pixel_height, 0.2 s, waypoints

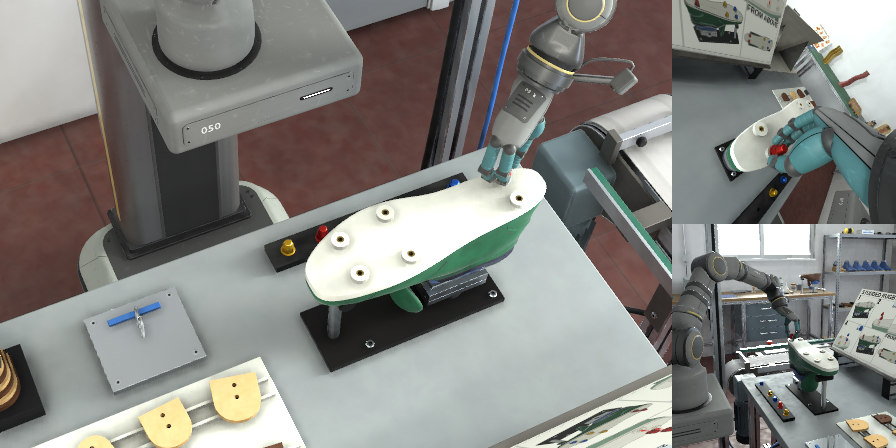R 250 1018 817, 0 100 0, -67 0 -74, 15, tips 12 24 104, 20 51 106, 5 54 106. Base. Camera 1223, 4 81 58, 100 -5 0

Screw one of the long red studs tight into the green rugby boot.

R505167206500437500508t500497500i500507499m500504499 B500500500
